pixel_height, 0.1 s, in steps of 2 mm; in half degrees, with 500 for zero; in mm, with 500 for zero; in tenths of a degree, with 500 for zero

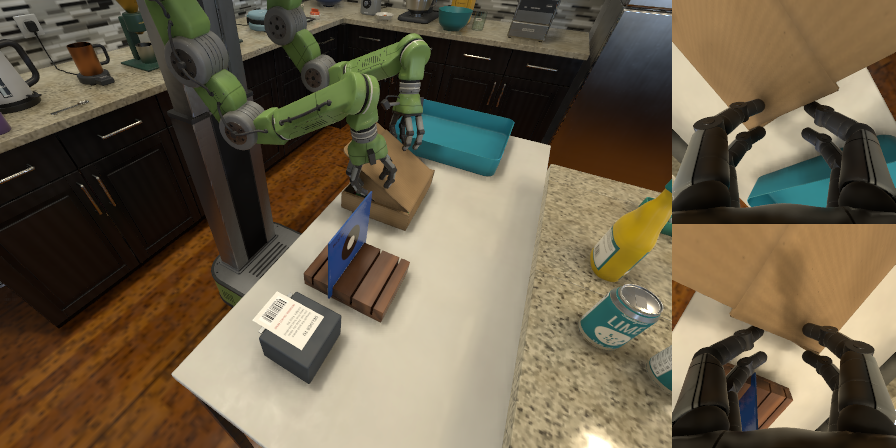R 109 497 678, 24 97 10, 95 -25 18, 42, tips 18 -30 147, 18 28 146, -18 30 147, -18 -29 147. L 228 498 892, 4 97 -26, -35 25 90, 43, tips 18 30 147, 18 -29 147, -18 -30 147, -18 30 146. Base. Camera 1443, 1 69 72, 100 -2 0

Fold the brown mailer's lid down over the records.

R372182473500500500501t500500500i500501501m500500499r500500499 L404143472500500500497t500500500i500503499m500500500r500500500 B500500500
